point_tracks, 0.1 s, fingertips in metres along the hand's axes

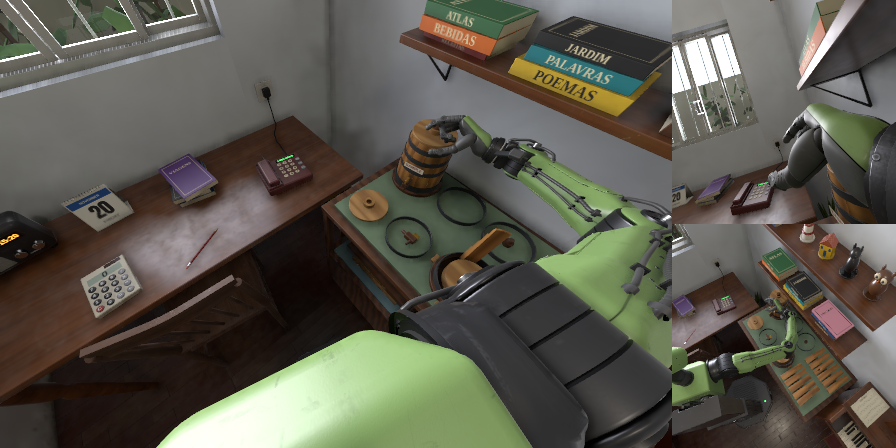R 261 -231 629, -92 11 38, -10 -99 6, 34, tips 15 13 125, 15 80 126, 6 44 75, -10 40 66. Base. Camera 1507, 0 -54 -84
0: (482.5, 125.6, 0.584)
1: (432.5, 147.5, 0.628)
2: (430.0, 128.1, 0.631)
3 thumb: (0.015, 0.013, 0.125)
4 index: (0.015, 0.080, 0.126)
5 middle: (0.006, 0.044, 0.075)
6 ring: (-0.010, 0.040, 0.066)
base: (0.000, 0.000, 0.000)

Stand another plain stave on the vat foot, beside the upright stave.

0: (482.4, 125.5, 0.583)
1: (432.4, 147.5, 0.627)
2: (429.9, 128.0, 0.631)
6 ring: (-0.010, 0.040, 0.065)
base: (0.000, 0.000, -0.106)
